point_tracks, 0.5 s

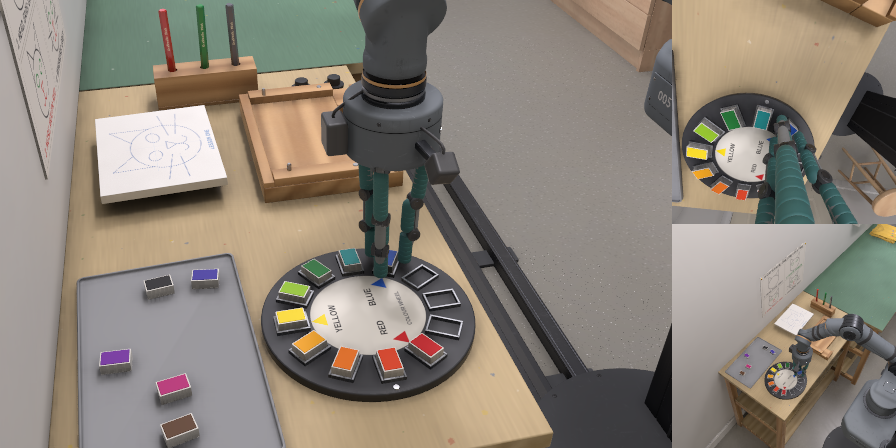R 57 34 887, 0 82 57, 30 -55 78, 29. Camera 1321, 0 -81 -59
0: (389.1, 161.7, 0.819)
1: (379.4, 265.5, 0.868)
2: (390.1, 240.5, 0.907)

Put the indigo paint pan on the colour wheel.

0: (365.4, 146.9, 0.805)
1: (351.6, 253.1, 0.854)
2: (372.5, 228.3, 0.893)
